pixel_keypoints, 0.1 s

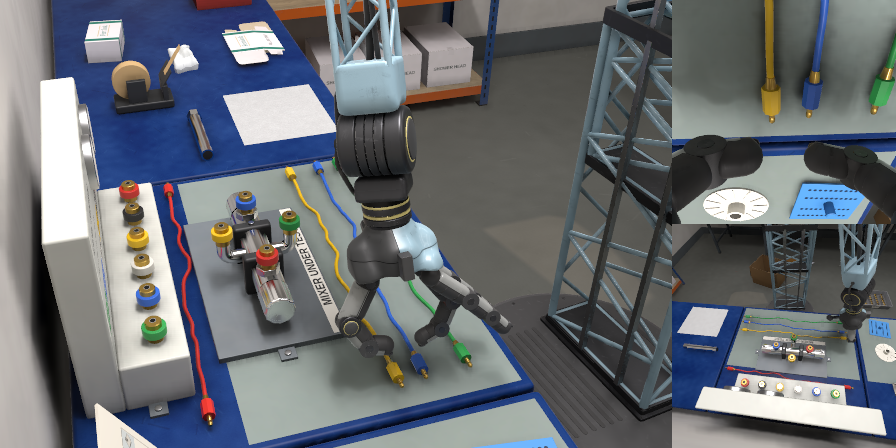R 90 160 1055, 15 93 34, 96 -22 17, 28, tips 0 -27 158, 30 124 157, 0 24 160, -30 124 157. Base. Camera 1574, 0 -82 -57

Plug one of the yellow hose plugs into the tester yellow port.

R555559505t500501500i500500499m500501500r500500499 B500500500
